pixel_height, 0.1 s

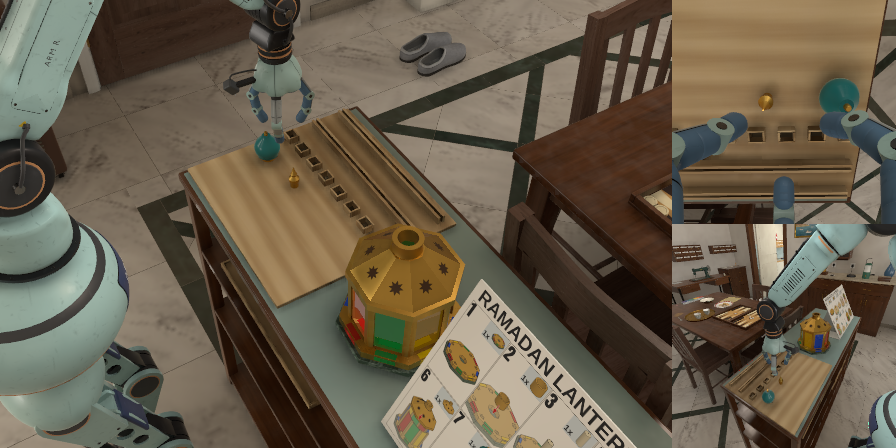R -112 896 1082, 0 100 -1, 2 1 100, 64, tips 0 -40 147, 34 20 147, -35 20 147. Base. Camera 1052, -1 74 67, 100 1 0

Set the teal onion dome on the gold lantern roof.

R269117134500493501501t500500500i500500500m501500500 B500500500
